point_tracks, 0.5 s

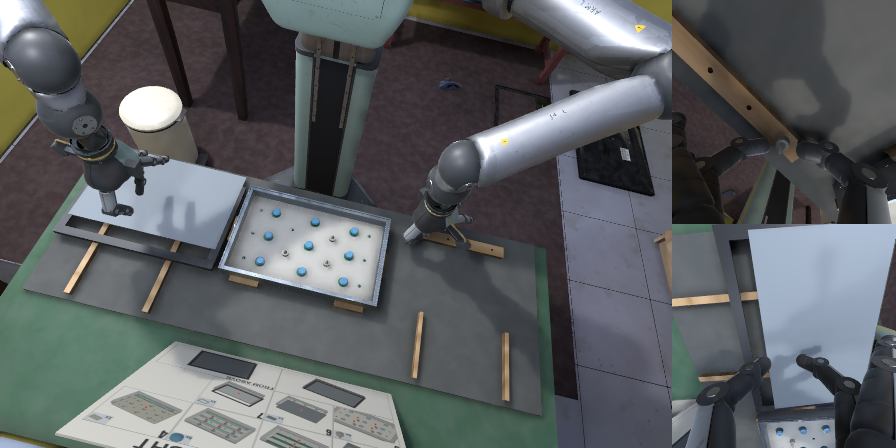R -395 -49 732, -10 47 88, 21 -85 48, 28, tips 0 -24 145, 23 101 131, 0 22 147, -23 101 131. L 207 22 865, 5 40 92, -88 45 -15, 25, tips 0 21 127, 23 -102 129, 0 -21 131, -23 -103 129. Base. Camera 1608, 11 -47 -88
0: (105.0, 159.7, 0.627)
1: (125.9, 207.9, 0.721)
2: (137.6, 187.6, 0.744)
3: (0.000, -0.024, 0.145)
4: (0.023, 0.101, 0.131)
5: (0.000, 0.022, 0.147)
6: (-0.023, 0.101, 0.131)
10: (435.4, 210.2, 0.755)
11: (416.7, 237.1, 0.862)
12: (433.2, 228.3, 0.869)
13: (0.000, 0.021, 0.127)
14: (0.023, -0.102, 0.129)
15: (0.000, -0.021, 0.131)
16: (-0.023, -0.103, 0.129)
base: (0.000, 0.000, 0.000)

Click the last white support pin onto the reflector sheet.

0: (105.4, 159.7, 0.626)
1: (126.1, 208.0, 0.720)
2: (137.8, 187.6, 0.743)
4: (0.023, 0.103, 0.128)
6: (-0.023, 0.103, 0.128)
10: (436.6, 209.3, 0.753)
11: (420.6, 234.8, 0.861)
12: (432.1, 228.6, 0.866)
13: (0.000, 0.017, 0.128)
15: (0.000, -0.012, 0.131)
16: (-0.023, -0.102, 0.129)
